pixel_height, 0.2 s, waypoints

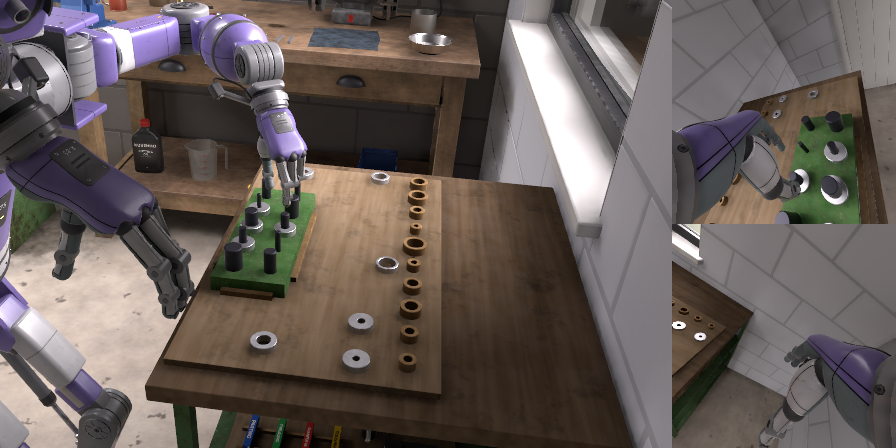R -178 365 498, 0 100 0, 97 0 -22, 96, tips 15 -12 123, 21 106 124, 4 106 125, -13 107 122. L -77 562 1042, 0 100 0, -50 0 86, 33, tips 15 -14 124, 15 -80 125, 7 -43 73, -10 -40 65. Base. Camera 690, 2 51 86, 100 -4 0

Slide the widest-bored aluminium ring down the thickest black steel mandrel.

R121278325 L304196127500496500499t500500500i500500500m500500500r500500499 B500500500
